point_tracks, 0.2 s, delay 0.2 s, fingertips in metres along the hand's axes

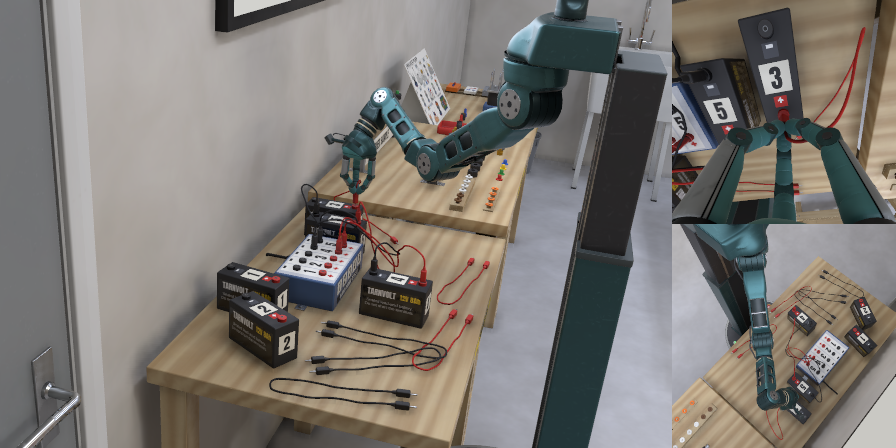R 55 -99 2115, -7 92 39, 84 -16 52, 1, tips 0 -8 153, 9 5 154, -8 4 154. Base. Camera 888, 6 -92 -39
0: (358.7, 144.5, 2.067)
1: (351.8, 187.2, 2.109)
2: (358.4, 186.1, 2.120)
3 thumb: (0.000, -0.008, 0.153)
4 index: (0.009, 0.005, 0.154)
5 middle: (-0.008, 0.004, 0.154)
base: (0.000, 0.000, 0.000)

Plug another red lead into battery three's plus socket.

0: (358.0, 149.6, 2.072)
1: (351.5, 192.1, 2.113)
2: (357.5, 191.1, 2.124)
3 thumb: (0.000, 0.001, 0.150)
4 index: (-0.002, -0.001, 0.149)
5 middle: (0.003, -0.002, 0.149)
